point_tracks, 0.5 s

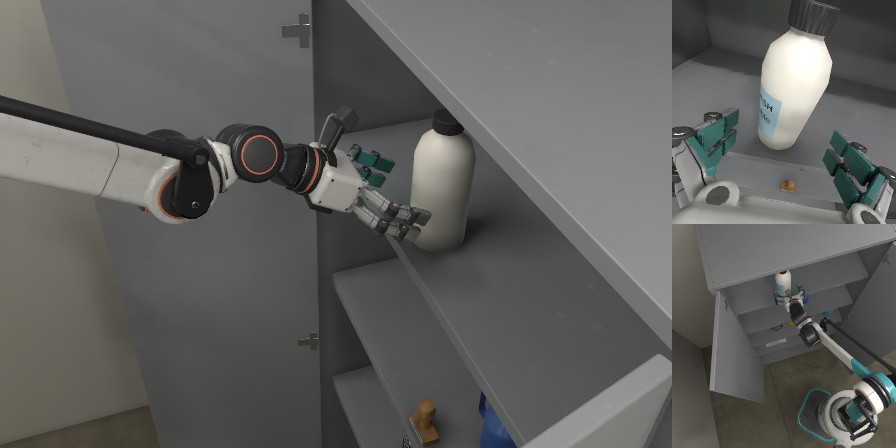R 97 -36 1020, 82 21 53, 32 60 -74, 120. Camera 1050, 0 -78 -63
0: (333.9, 177.6, 0.957)
1: (384.7, 171.8, 1.071)
2: (422.3, 227.4, 0.968)

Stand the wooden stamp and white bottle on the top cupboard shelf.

0: (300.7, 241.5, 1.012)
1: (363.3, 238.1, 1.114)
2: (378.3, 300.7, 1.006)
